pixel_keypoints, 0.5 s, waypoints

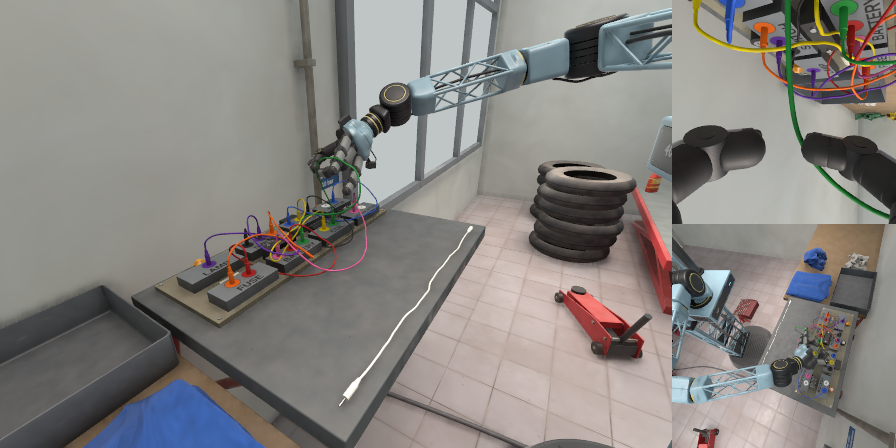R -51 -131 804, -75 65 -10, 42 34 -84, 23, tips 0 -25 157, 30 124 157, 0 22 160, -30 125 157. Base. Camera 378, -5 -92 -39

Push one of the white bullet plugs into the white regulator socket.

R512352459489415515495422517t500499500i500500500m500500500r500500500 B500500500
